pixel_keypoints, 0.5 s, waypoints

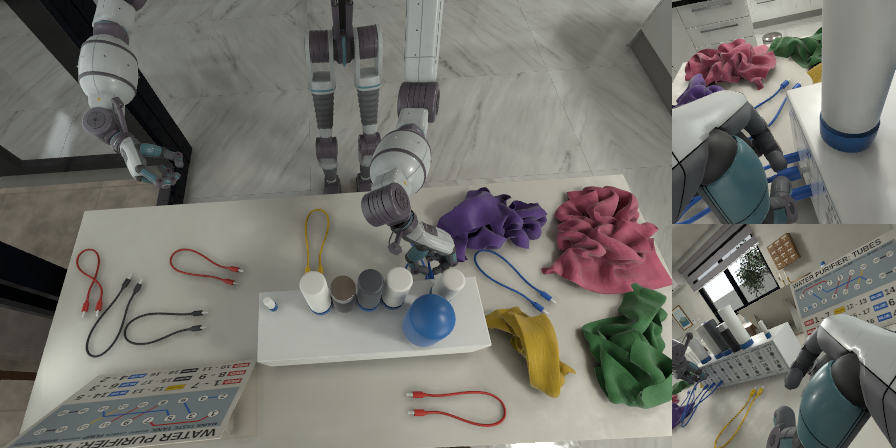R -423 -144 966, 92 20 33, 3 81 -58, 12, tips 24 36 133, 26 81 135, 9 55 93. L 242 124 904, 7 74 67, -99 11 -1, 0, tips 24 -43 133, 27 -70 136, 9 -56 79. Base. Camera 970, -5 -43 -90

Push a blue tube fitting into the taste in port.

R298404500347412503345429498t499500500i500500500m500500500 L595520514590578493597577494t503479489i505521485m500500500 B500500500
